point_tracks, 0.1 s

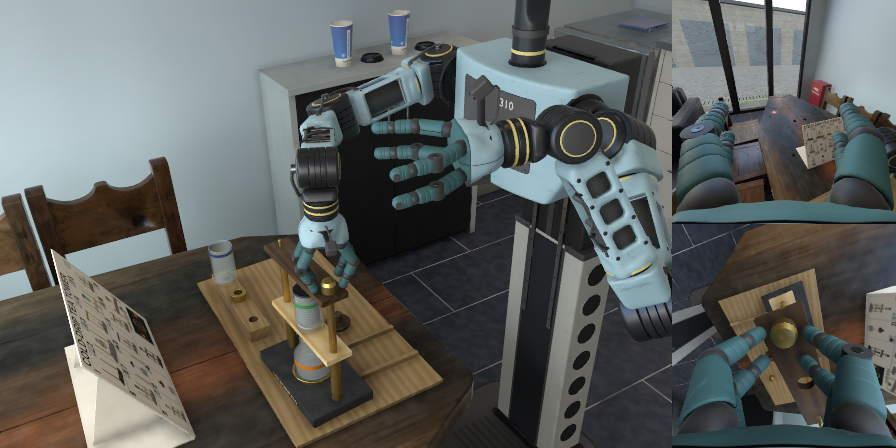R -17 97 1163, 5 86 51, -98 15 -15, 36, tips 18 -26 131, 19 26 131, -19 25 131, -19 -25 131. L 69 -76 797, -99 16 -3, -11 -53 84, 112, tips 19 66 131, 19 -66 131, -19 -66 131, -19 66 131. Base. Camera 992, -6 -86 -51
0: (321.2, 219.5, 1.101)
1: (340.7, 274.3, 1.167)
2: (310.2, 279.3, 1.159)
3: (0.018, -0.026, 0.131)
4: (0.019, 0.026, 0.131)
5: (-0.019, 0.025, 0.131)
6: (-0.019, -0.025, 0.131)
10: (486.4, 145.9, 0.800)
11: (381.9, 139.2, 0.852)
12: (401.6, 187.0, 0.741)
13: (0.019, 0.066, 0.131)
14: (0.019, -0.066, 0.131)
15: (-0.019, -0.066, 0.131)
16: (-0.019, 0.066, 0.131)
base: (0.000, 0.000, 0.000)

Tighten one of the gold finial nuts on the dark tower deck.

0: (314.7, 221.6, 1.096)
1: (329.0, 271.5, 1.176)
2: (309.5, 286.8, 1.139)
10: (486.4, 145.8, 0.800)
11: (381.9, 139.3, 0.852)
12: (401.7, 187.0, 0.741)
